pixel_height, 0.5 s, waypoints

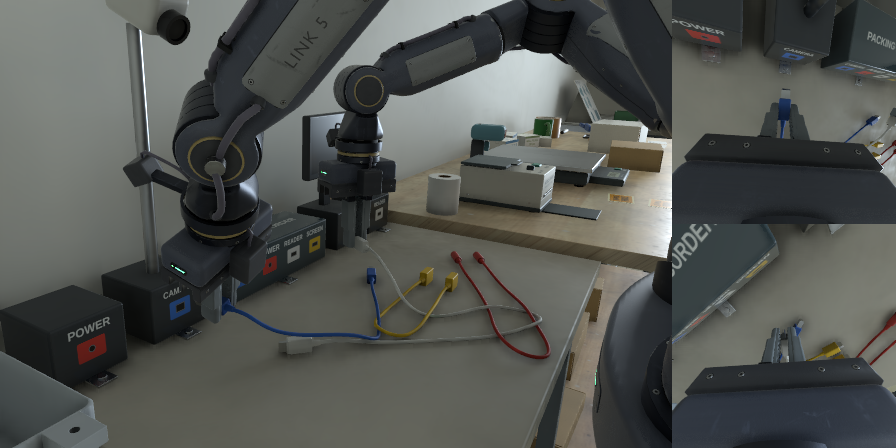R 35 257 789, -1 100 0, 88 0 48, 10. L -121 252 534, -13 89 45, 49 -33 80, 15. Base. Camera 322, 1 29 96, 100 -2 0

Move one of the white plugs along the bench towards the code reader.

R409236048499579499490 L212314038468500519485 B500500500
